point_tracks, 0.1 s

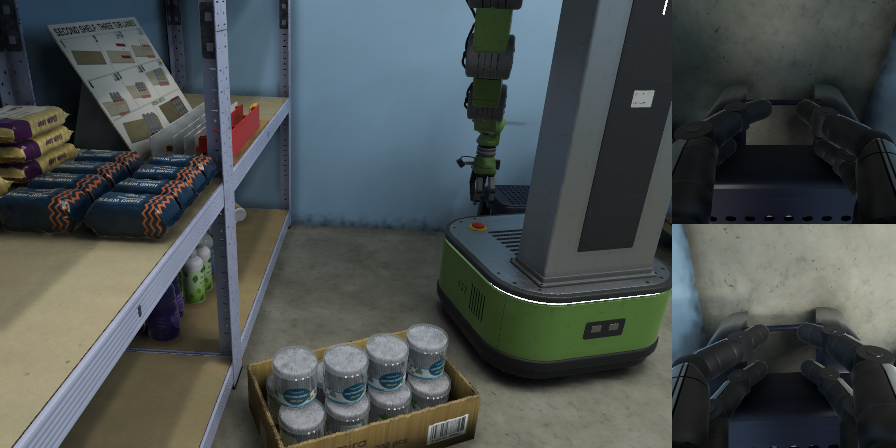R 784 -71 1819, -3 92 39, 0 39 -92, 22, tips 18 -19 147, 18 19 147, -18 22 151, -18 -23 150. L 475 -83 1812, -3 92 39, -1 -39 92, 18, tips 18 17 147, 18 -17 147, -18 -50 146, -18 35 147. Base. Camera 817, 3 -92 -39
0: (578.4, 167.1, 1.773)
1: (568.5, 199.6, 1.838)
2: (573.5, 204.0, 1.800)
3: (0.018, -0.019, 0.147)
4: (0.018, 0.019, 0.147)
5: (-0.018, 0.022, 0.151)
6: (-0.018, -0.023, 0.150)
10: (483.4, 163.0, 1.765)
11: (477.1, 195.9, 1.830)
12: (480.0, 199.9, 1.794)
13: (0.018, 0.017, 0.147)
14: (0.018, -0.017, 0.147)
15: (-0.018, -0.050, 0.146)
16: (-0.018, 0.035, 0.147)
base: (0.000, 0.000, 0.000)

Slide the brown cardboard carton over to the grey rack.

0: (580.6, 159.1, 1.761)
1: (570.8, 192.2, 1.826)
2: (575.6, 196.3, 1.789)
3: (0.018, -0.018, 0.147)
4: (0.018, 0.018, 0.147)
5: (-0.018, 0.017, 0.148)
6: (-0.018, -0.018, 0.147)
10: (482.3, 155.6, 1.756)
11: (476.0, 189.0, 1.820)
12: (478.8, 192.9, 1.785)
13: (0.018, 0.018, 0.147)
15: (-0.018, -0.049, 0.147)
16: (-0.018, 0.023, 0.147)
